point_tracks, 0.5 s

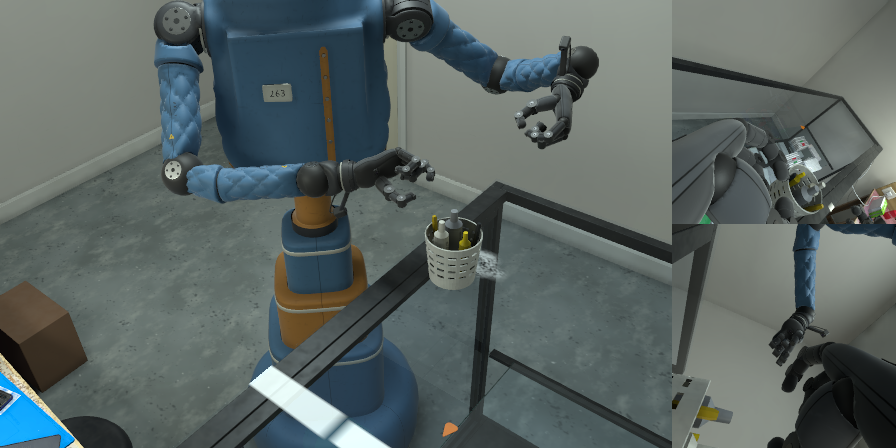R 171 -72 1339, 76 42 -50, 62 -70 35, 28, tips 17 16 108, 27 77 109, 6 44 74, -13 41 67. L 369 -182 1368, -90 43 1, -35 -75 56, 6, tips 17 -30 107, 25 -62 109, 6 -44 75, -13 -40 66. Camera 1934, -6 -80 -59
0: (374.4, 162.7, 1.399)
1: (415.7, 194.4, 1.331)
2: (430.0, 177.4, 1.348)
3: (0.017, 0.016, 0.108)
4: (0.027, 0.077, 0.109)
5: (0.006, 0.044, 0.074)
6: (-0.013, 0.041, 0.067)
10: (575.5, 105.5, 1.367)
11: (517.4, 127.0, 1.376)
12: (524.1, 136.1, 1.361)
13: (0.017, -0.030, 0.107)
14: (0.025, -0.062, 0.109)
15: (0.006, -0.044, 0.075)
16: (-0.013, -0.040, 0.066)

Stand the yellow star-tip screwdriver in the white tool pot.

0: (351.1, 133.1, 1.400)
1: (391.4, 163.2, 1.332)
2: (406.0, 146.3, 1.350)
3: (0.017, 0.014, 0.109)
4: (0.026, 0.078, 0.109)
6: (-0.013, 0.040, 0.066)
10: (575.4, 105.5, 1.367)
11: (517.4, 127.0, 1.376)
12: (524.1, 136.1, 1.361)
14: (0.026, -0.062, 0.109)
15: (0.006, -0.044, 0.074)
